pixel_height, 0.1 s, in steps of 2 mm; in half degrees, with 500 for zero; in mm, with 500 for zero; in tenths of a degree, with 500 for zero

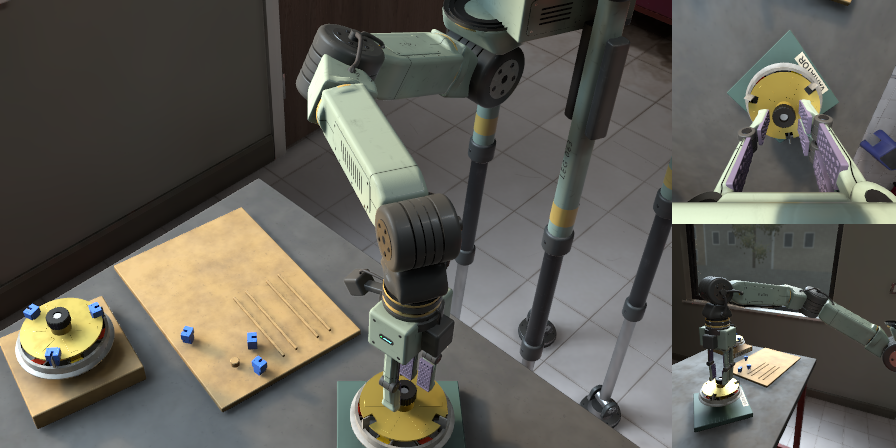R 79 844 627, 0 100 0, 65 0 76, 37. Base. Camera 1780, 0 68 73, 100 0 0

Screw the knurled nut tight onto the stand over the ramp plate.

R404383468500445500500
